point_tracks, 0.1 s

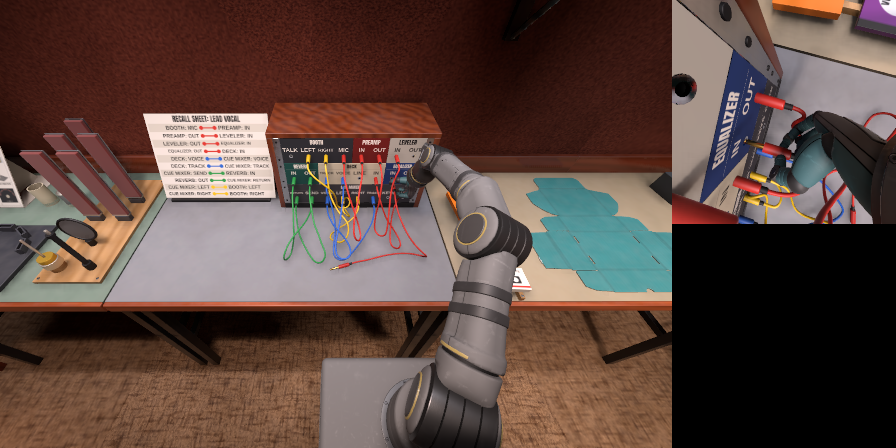R 182 -116 870, -71 -8 70, 48 68 55, 2, tips 13 28 90, 16 47 92, 5 38 53. Base. Head 0 49. Camera 710, 0 -66 -75
0: (424.6, 187.1, 0.785)
1: (389.0, 185.2, 0.864)
2: (391.3, 190.2, 0.876)
3: (0.013, 0.028, 0.090)
4: (0.016, 0.047, 0.092)
5: (0.005, 0.038, 0.053)
base: (0.000, 0.000, 0.000)
head: (-0.001, 0.851)

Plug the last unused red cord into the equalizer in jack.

0: (423.9, 188.8, 0.785)
1: (389.1, 184.8, 0.864)
2: (391.2, 189.3, 0.876)
3: (0.015, 0.040, 0.085)
4: (0.018, 0.035, 0.085)
